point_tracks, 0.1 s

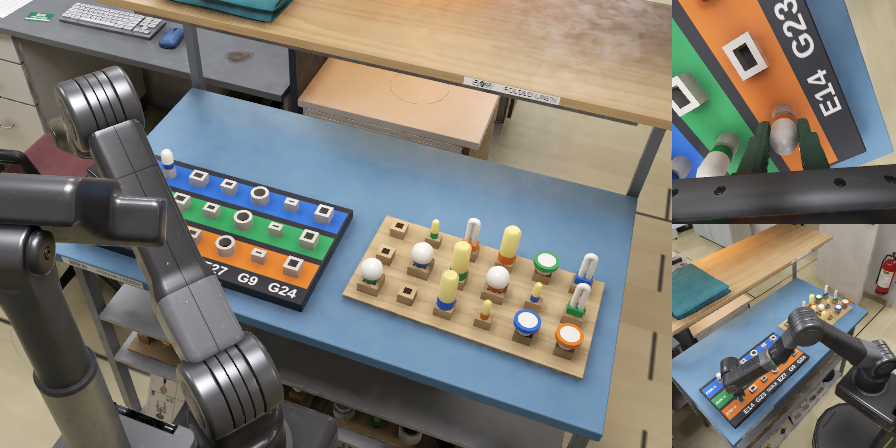R -444 -42 1540, -1 71 71, -70 50 -51, 26. Base. Camera 1997, 1 -70 -71
0: (114.5, 160.1, 1.455)
1: (135.3, 198.2, 1.552)
2: (116.8, 208.7, 1.528)
base: (0.000, 0.000, 0.000)

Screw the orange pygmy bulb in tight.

0: (114.7, 160.0, 1.455)
1: (138.2, 196.7, 1.555)
2: (114.1, 210.2, 1.525)
